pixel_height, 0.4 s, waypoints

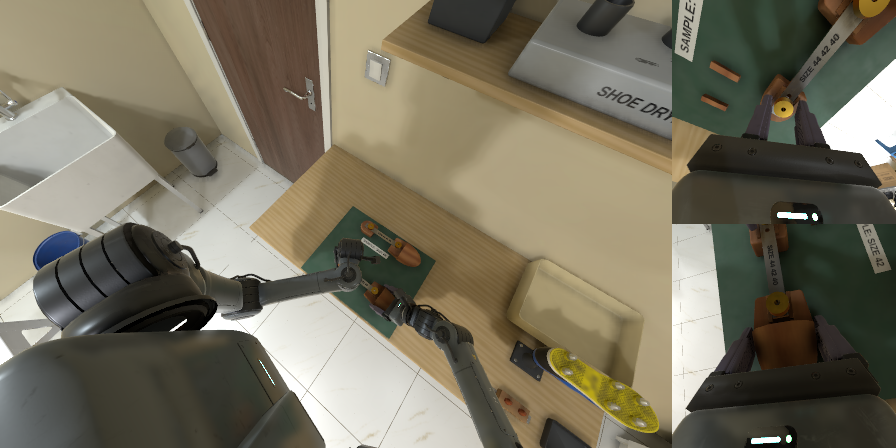R 168 874 95, -50 74 44, 66 0 75, 81. L 43 843 201, 0 100 0, -27 0 -96, 34. Base. Camera 903, 0 91 41, 100 0 0

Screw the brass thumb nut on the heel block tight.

R380297029500500500490 L346266061500500500483 B500500500
